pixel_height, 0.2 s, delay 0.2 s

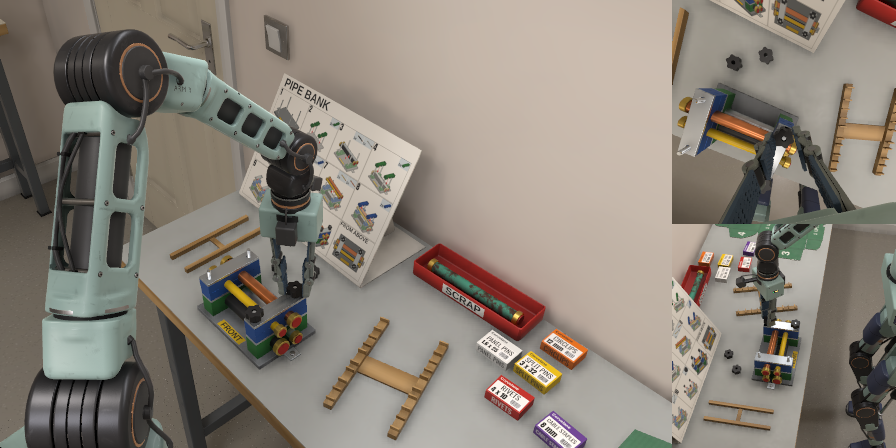R -71 852 891, 0 100 0, 99 0 -16, 30. Base. Camera 974, 0 63 78, 100 0 0

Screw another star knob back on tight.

R294282122500501501515 B500500500
